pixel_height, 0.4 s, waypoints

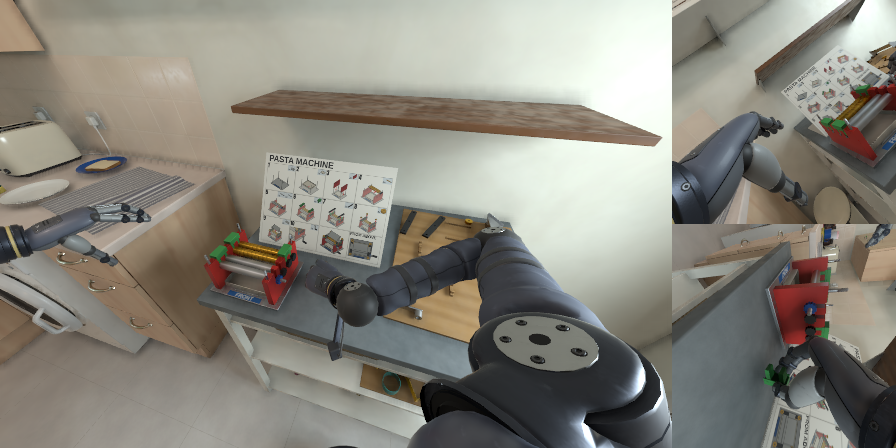R -19 502 379, 23 71 67, -93 -3 36, 14, tips 16 33 124, 23 60 125, 6 64 125, -11 43 56, -22 41 51. L -476 352 382, 35 82 45, -50 57 -65, 96, tips 15 12 123, 21 -106 124, 4 -106 125, -13 -107 122, -28 -104 102. Base. Head -33 39. Camera 545, 0 63 78, 100 0 0

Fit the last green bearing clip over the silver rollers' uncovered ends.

R327280045527514487486t500512496i499496499m500492497r500500500l500500500 L127238194 B500500500 E501500
